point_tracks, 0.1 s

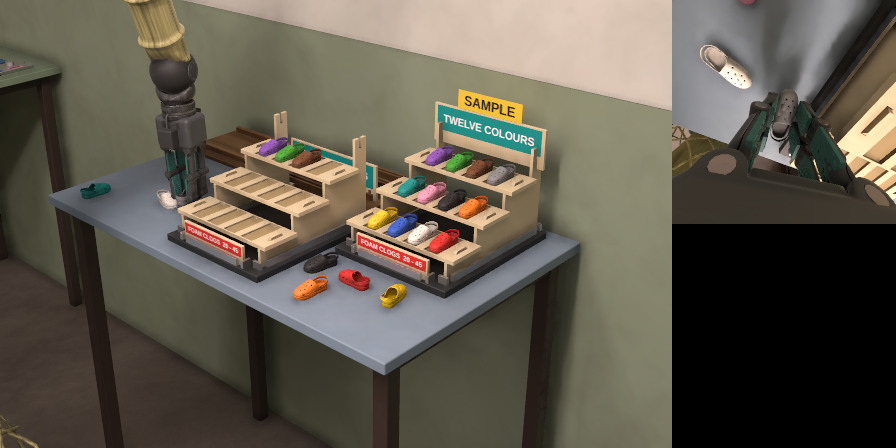R -283 -70 1860, 6 92 40, 86 16 -49, 26. Base. Camera 793, -2 -90 -43
0: (180.2, 127.0, 1.812)
1: (178.7, 184.9, 1.871)
2: (197.3, 188.2, 1.849)
base: (0.000, 0.000, 0.000)

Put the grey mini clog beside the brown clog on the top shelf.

0: (181.4, 116.1, 1.803)
1: (179.1, 175.4, 1.858)
2: (198.8, 177.1, 1.843)
